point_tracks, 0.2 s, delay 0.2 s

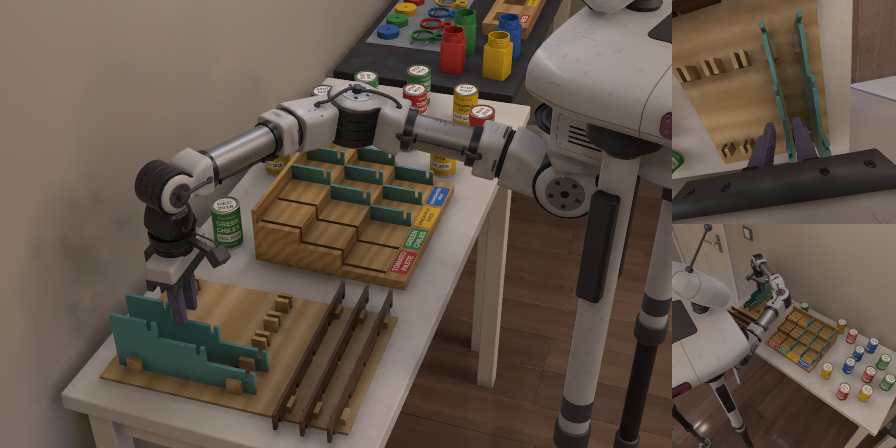R -233 131 1490, 4 82 57, -32 55 -77, 24. Base. Camera 1056, -3 -82 -57
0: (173.5, 245.3, 1.421)
1: (190.3, 299.1, 1.507)
2: (177.6, 316.9, 1.473)
base: (0.000, 0.000, 0.000)

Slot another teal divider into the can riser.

0: (175.0, 250.9, 1.427)
1: (190.7, 304.1, 1.513)
2: (178.4, 322.0, 1.479)
